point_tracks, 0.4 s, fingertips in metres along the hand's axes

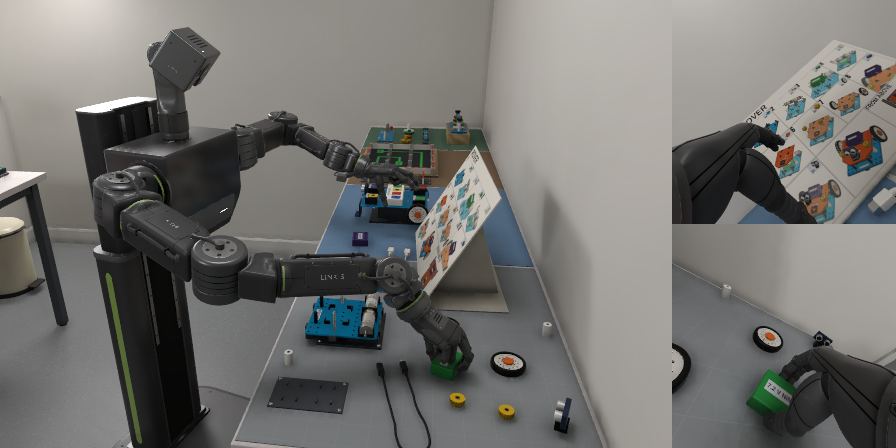R 205 251 1023, 13 88 46, 86 13 -49, 39, tips 13 14 104, 20 65 105, 6 65 105, -8 34 51, -17 33 46. L 174 -78 1500, 55 82 16, -78 44 44, 81, tips 13 11 103, 20 -89 104, 5 -89 105, -9 -33 56, -18 -32 50. Base. Camera 645, -1 -92 -38
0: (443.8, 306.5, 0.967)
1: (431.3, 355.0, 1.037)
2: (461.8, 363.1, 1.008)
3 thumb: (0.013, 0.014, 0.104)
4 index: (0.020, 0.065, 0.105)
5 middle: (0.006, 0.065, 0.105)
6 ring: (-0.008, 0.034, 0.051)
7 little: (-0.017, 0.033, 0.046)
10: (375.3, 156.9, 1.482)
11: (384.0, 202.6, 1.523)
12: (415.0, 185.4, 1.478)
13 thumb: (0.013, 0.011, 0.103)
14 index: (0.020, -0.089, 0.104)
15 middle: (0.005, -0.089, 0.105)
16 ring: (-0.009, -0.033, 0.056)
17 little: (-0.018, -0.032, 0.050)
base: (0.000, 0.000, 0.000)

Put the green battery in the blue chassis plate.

0: (441.4, 294.4, 0.962)
1: (433.8, 345.7, 1.027)
2: (457.0, 350.9, 1.006)
3 thumb: (0.014, 0.036, 0.099)
4 index: (0.019, 0.053, 0.103)
5 middle: (0.005, 0.054, 0.102)
6 ring: (-0.008, 0.035, 0.047)
7 little: (-0.018, 0.034, 0.043)
10: (375.4, 157.0, 1.481)
11: (384.0, 202.7, 1.523)
12: (415.0, 185.4, 1.478)
13 thumb: (0.013, 0.010, 0.103)
17 little: (-0.018, -0.032, 0.051)
